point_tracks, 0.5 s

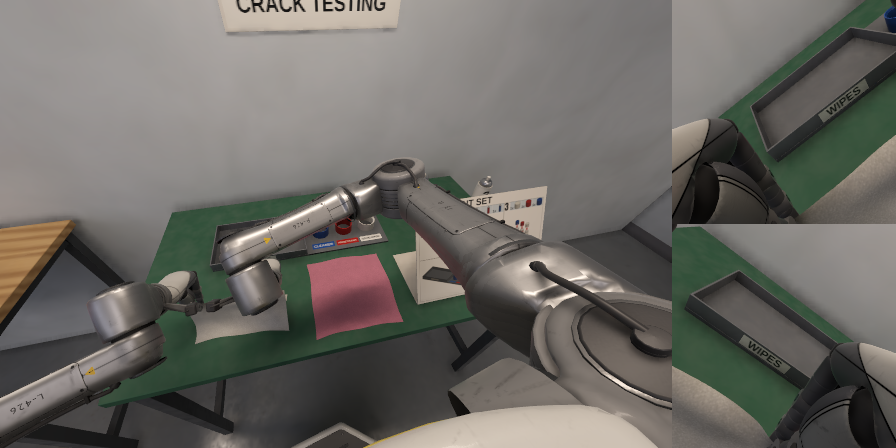R -177 180 644, -1 69 72, -18 -71 68, 0, tips 17 43 135, 18 56 136, 7 49 68, -11 47 60. L -349 201 621, -1 69 72, 18 71 -68, 0, tips 17 -42 135, 18 -55 135, 7 -48 68, -11 -47 60. Base. Head -22 44. Camera 684, 0 -72 -70
0: (257.9, 265.2, 0.558)
1: (267.8, 294.6, 0.637)
2: (267.8, 287.8, 0.651)
3: (0.017, 0.043, 0.135)
4: (0.018, 0.056, 0.136)
5: (0.007, 0.049, 0.068)
6: (-0.011, 0.047, 0.060)
10: (175.9, 277.0, 0.534)
11: (196.9, 306.0, 0.614)
12: (198.5, 298.7, 0.628)
13: (0.017, -0.042, 0.135)
14: (0.018, -0.055, 0.135)
15: (0.007, -0.048, 0.068)
16: (-0.011, -0.047, 0.060)
base: (0.000, 0.000, 0.000)
head: (-0.383, 0.768)

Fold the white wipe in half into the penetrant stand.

0: (266.8, 219.6, 0.596)
1: (275.4, 252.8, 0.675)
2: (275.0, 247.2, 0.689)
3: (0.022, 0.078, 0.118)
4: (0.025, 0.022, 0.117)
10: (190.7, 230.5, 0.569)
11: (208.8, 263.6, 0.648)
12: (209.8, 257.6, 0.662)
13: (0.022, -0.077, 0.117)
14: (0.025, -0.023, 0.118)
